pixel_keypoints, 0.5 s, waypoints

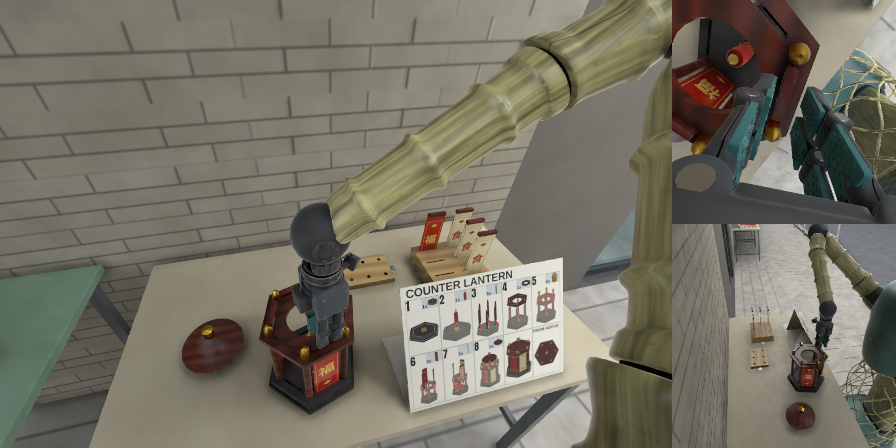R -21 196 556, 0 79 61, 50 53 -69, 26. Base. Head -15 37. Camera 763, 0 -79 -61

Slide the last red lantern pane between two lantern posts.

R512515523504573524518602514 B500500500
